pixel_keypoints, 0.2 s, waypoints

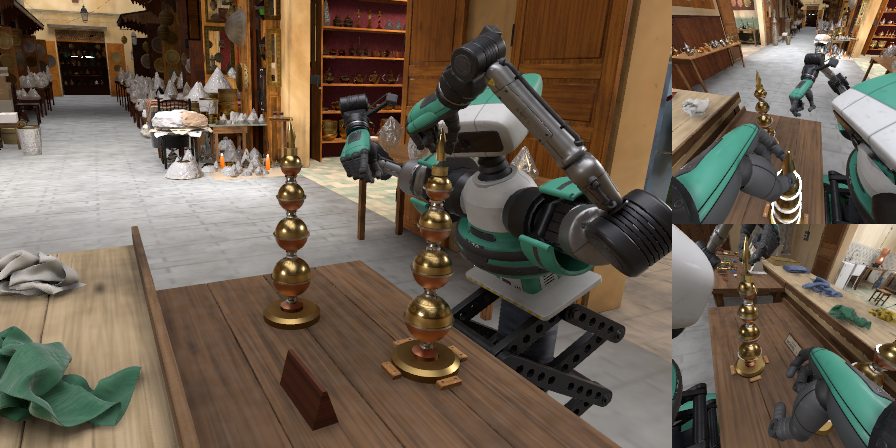R 96 -98 1199, 38 92 12, -35 27 -90, 23, tips 16 20 107, 16 74 107, 7 44 74, -10 40 66, -21 39 59. L 191 -140 919, 33 66 68, 82 16 -56, 7, tips 15 -32 124, 15 -62 125, 7 -45 63, -10 -43 56, -22 -42 51. Base. Camera 578, 2 -96 -29

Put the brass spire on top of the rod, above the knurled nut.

R520367500541435497536440503t500500500i500500500m500500499r500500499l500500500 L589309503608390505598388501t501486495i502513495m500500500r500500500l501501501 B500500500
